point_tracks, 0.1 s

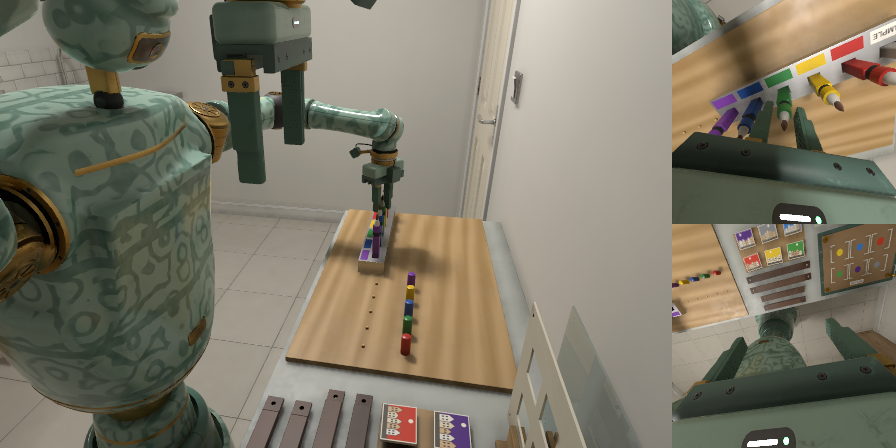R -56 -71 407, 0 90 43, -20 43 -88, 110. L 122 -48 1157, 1 90 43, 74 -30 61, 30. Base. Camera 590, -1 -90 -43
0: (265.6, 3.3, 0.355)
1: (294.4, 130.6, 0.465)
2: (248.6, 169.3, 0.350)
10: (382.6, 161.1, 1.106)
11: (387.3, 202.2, 1.172)
12: (374.6, 207.3, 1.142)
base: (0.000, 0.000, 0.000)

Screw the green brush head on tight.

0: (265.9, 3.4, 0.355)
1: (294.6, 130.7, 0.465)
2: (248.9, 169.5, 0.350)
10: (383.0, 161.3, 1.106)
11: (383.6, 201.5, 1.179)
12: (378.8, 208.4, 1.137)
